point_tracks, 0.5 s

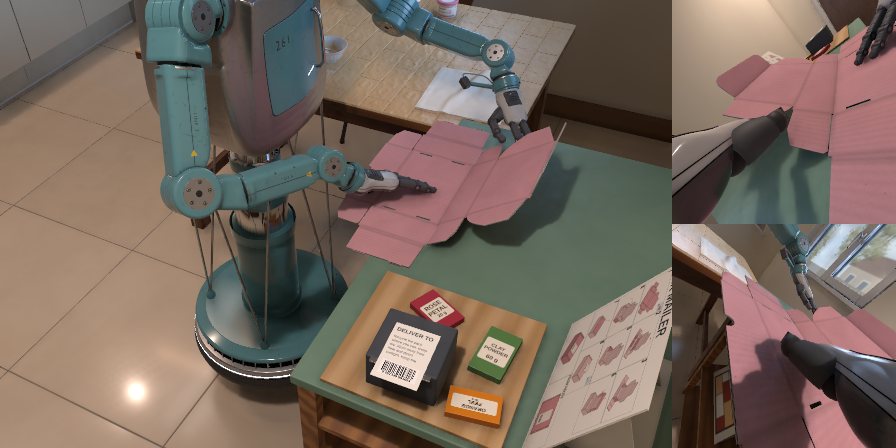R 112 -30 1556, 21 70 69, 94 -35 7, 43, tips 56 92 69, 26 144 97, 3 155 100. L 407 -173 1650, 9 88 47, -24 -44 86, 42, tips 57 -91 69, 27 -143 98, 4 -153 102. Base. Camera 1780, -2 -75 -66
0: (376.6, 168.6, 1.474)
1: (372.5, 214.3, 1.554)
2: (399.0, 204.5, 1.558)
3: (0.056, 0.092, 0.069)
4: (0.026, 0.144, 0.097)
5: (0.003, 0.155, 0.100)
10: (510.8, 99.9, 1.593)
11: (503.3, 144.5, 1.676)
12: (515.3, 153.8, 1.623)
13: (0.057, -0.091, 0.069)
14: (0.027, -0.143, 0.098)
15: (0.004, -0.153, 0.102)
base: (0.000, 0.000, 0.000)

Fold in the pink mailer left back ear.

0: (377.2, 171.3, 1.479)
1: (372.9, 216.2, 1.558)
2: (394.1, 209.2, 1.564)
3: (0.057, 0.092, 0.068)
4: (0.028, 0.149, 0.090)
5: (0.010, 0.147, 0.109)
10: (504.5, 67.8, 1.570)
11: (497.0, 114.6, 1.654)
12: (500.1, 123.8, 1.598)
13: (0.058, -0.092, 0.069)
14: (0.027, -0.147, 0.092)
15: (0.004, -0.154, 0.101)
